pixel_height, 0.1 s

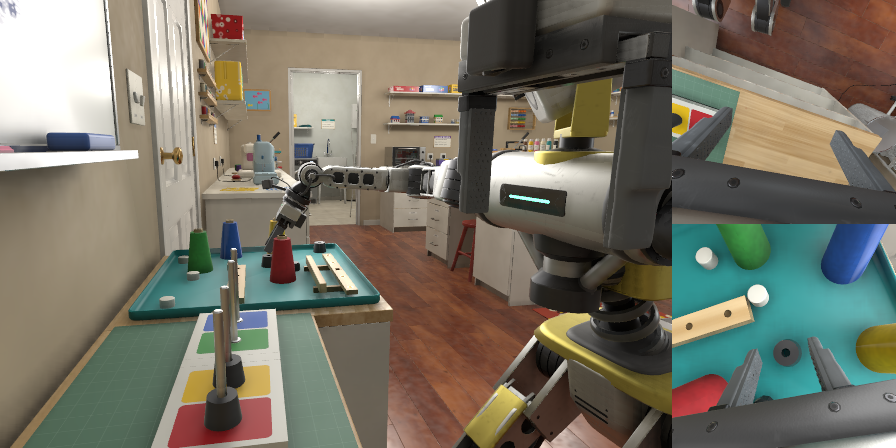R -169 247 1060, -51 86 -5, -11 0 99, 53. L 122 36 257, 0 100 0, 31 0 -95, 110. Base. Camera 304, 0 18 98, 100 0 0

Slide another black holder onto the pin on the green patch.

R269247049
